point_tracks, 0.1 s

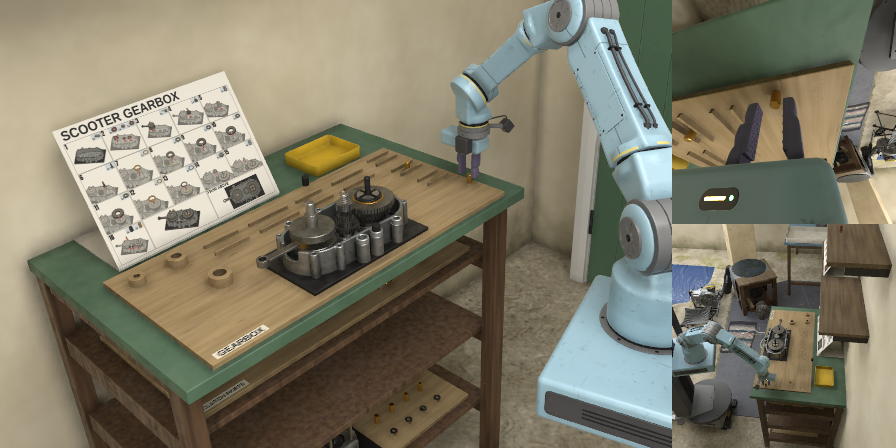R 302 -117 1769, 7 86 50, 68 33 -66, 25. Camera 847, -8 -86 -50
0: (472.7, 119.8, 1.709)
1: (463.9, 167.3, 1.784)
2: (480.1, 173.2, 1.754)

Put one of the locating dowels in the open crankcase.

0: (471.7, 122.1, 1.713)
1: (462.9, 169.4, 1.789)
2: (479.1, 175.3, 1.759)
